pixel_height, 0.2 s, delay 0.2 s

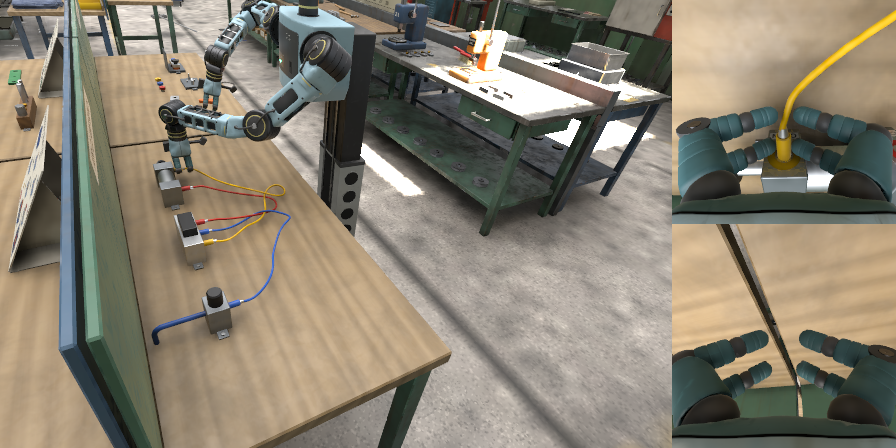R -464 633 1548, -24 97 -1, 22 4 -97, 26, tips 19 -21 109, 19 21 109, -19 20 109, -19 -20 109. L -475 728 1208, 0 100 0, 43 0 -90, 12, tips 19 16 108, 19 -13 107, -19 -16 108, -19 15 107. Base. Camera 757, 5 60 80, 100 -8 0

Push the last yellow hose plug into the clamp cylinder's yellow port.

R208110124500500500501t500499500i500500500m500500500r500499500 L183169042500500501513t500505500i500492501m500495501r500507502
